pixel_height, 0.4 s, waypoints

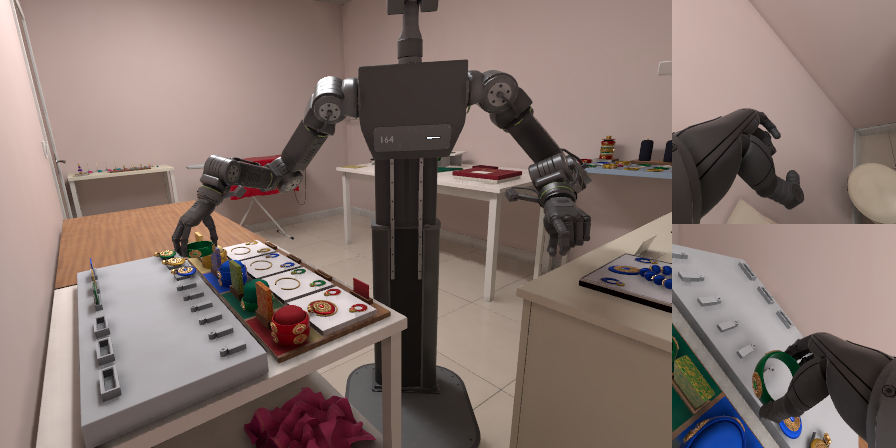R -346 284 868, 0 100 1, -65 0 -76, 69, tips 12 1 104, 18 83 105, 3 83 105, -11 78 102, -23 78 90. L 387 254 631, -10 93 -36, 26 37 89, 32, tips 13 -9 91, 13 -70 92, 6 -37 62, -8 -34 55, -18 -33 49. Base. Camera 378, -1 27 96, 100 5 0

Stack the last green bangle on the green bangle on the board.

R251257088499442499485t500516500i499490501m500496500r500497500l500500500 L557256124500500500499t500500501i500500500m500500500r500499500l500500500 B500500500
